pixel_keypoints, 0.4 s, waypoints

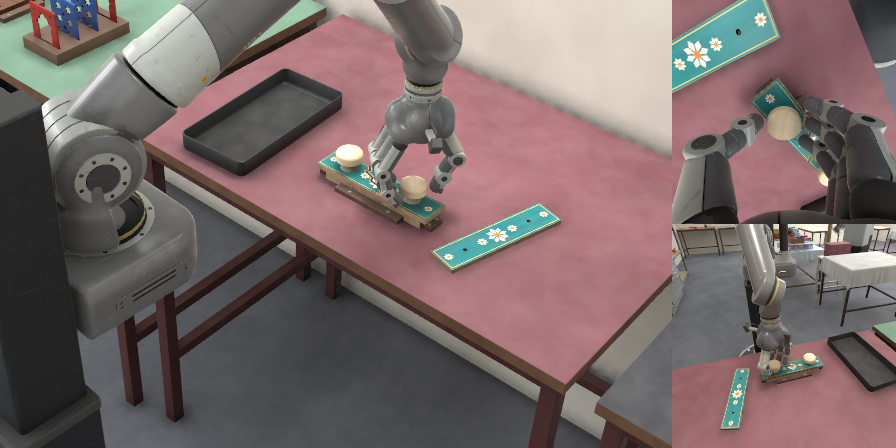R 130 -69 1870, -4 78 63, -99 7 -14, 56, tips 0 -40 176, 30 34 178, 0 39 178, -30 33 178. Base. Camera 1988, 3 -78 -63

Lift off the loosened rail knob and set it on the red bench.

R582347500593451487559422513t500499500i500504500m500500500r500504500 B500500500
